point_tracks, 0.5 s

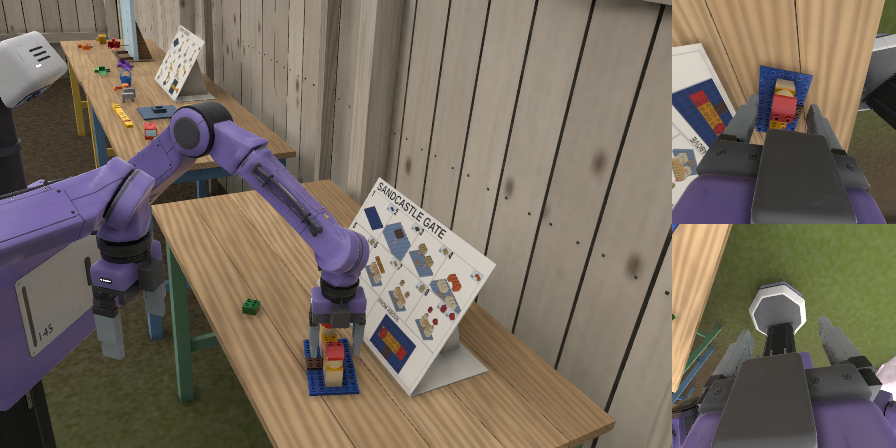R -286 146 853, -6 89 46, -28 43 -86, 94. L -2 231 1121, -6 89 46, -99 0 -13, 70. Base. Camera 1551, 6 -89 -46
0: (125.6, 253.1, 0.798)
1: (155.7, 303.9, 0.902)
2: (110.2, 350.1, 0.804)
10: (337.9, 293.1, 1.066)
11: (310.2, 347.2, 1.115)
12: (357.6, 345.7, 1.127)
base: (0.000, 0.000, 0.000)

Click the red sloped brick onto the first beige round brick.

0: (125.6, 253.2, 0.798)
1: (155.6, 303.9, 0.902)
2: (110.1, 350.1, 0.804)
10: (332.9, 246.3, 1.029)
11: (304.6, 304.5, 1.078)
12: (353.7, 303.3, 1.090)
